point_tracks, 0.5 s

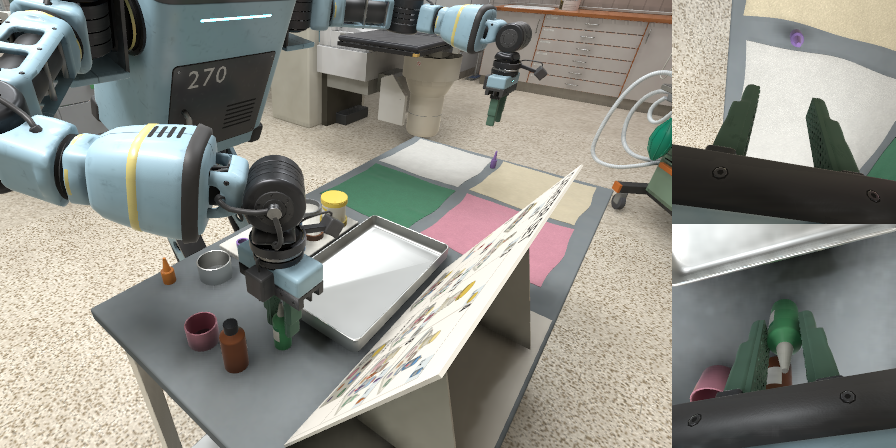R -76 139 567, -3 84 55, 78 36 -51, 25. L 440 -292 1101, -2 84 54, -63 41 -67, 40. Base. Camera 472, 3 -84 -54
0: (278.0, 253.4, 0.501)
1: (271.1, 312.3, 0.578)
2: (293.5, 327.8, 0.555)
10: (503.8, 73.1, 1.036)
11: (488.9, 120.8, 1.081)
12: (496.7, 115.8, 1.121)
base: (0.000, 0.000, 0.000)

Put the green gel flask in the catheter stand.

0: (277.1, 241.4, 0.491)
1: (271.2, 303.5, 0.567)
2: (292.1, 317.7, 0.546)
10: (503.9, 73.2, 1.036)
11: (489.1, 120.8, 1.081)
12: (496.8, 115.9, 1.121)
